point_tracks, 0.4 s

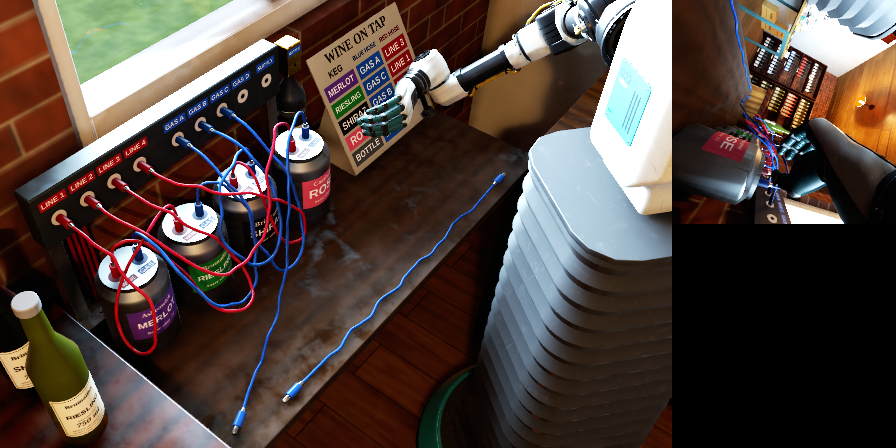R 64 -214 1581, -93 35 -7, 28 59 -76, 23, tips 15 28 124, 21 65 125, 4 66 125, -13 66 121, -27 68 109. Base. Camera 1187, 1 -69 -72
0: (415.9, 105.7, 1.590)
1: (361.6, 119.6, 1.597)
2: (367.7, 129.1, 1.565)
3: (0.015, 0.028, 0.124)
4: (0.021, 0.065, 0.125)
5: (0.004, 0.066, 0.125)
6: (-0.013, 0.066, 0.121)
7: (-0.027, 0.068, 0.109)
base: (0.000, 0.000, 0.000)

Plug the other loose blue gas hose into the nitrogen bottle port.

0: (429.8, 102.2, 1.602)
1: (381.0, 129.1, 1.622)
2: (389.4, 139.1, 1.592)
